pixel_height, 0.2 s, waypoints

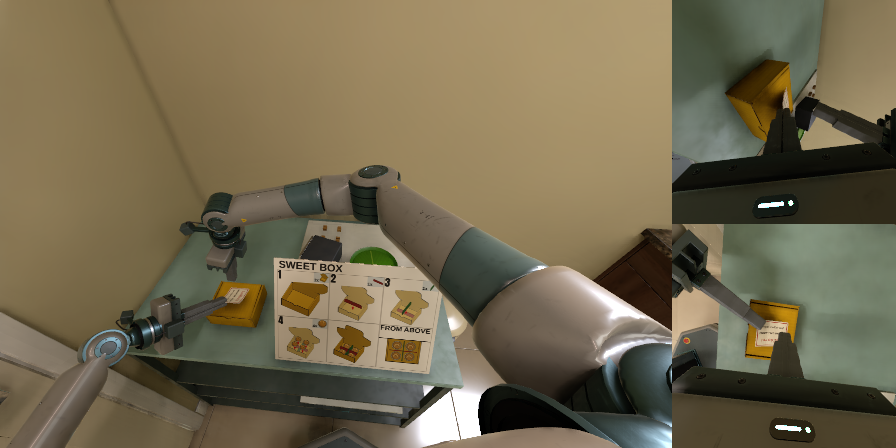R -305 617 424, -20 98 2, 10 0 100, 0. L -333 666 367, 56 48 68, 4 -83 56, 0. Base. Camera 755, 0 69 72, 100 0 0

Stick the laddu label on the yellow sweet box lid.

R232283094501500501500 L221302084500500500499 B500500499
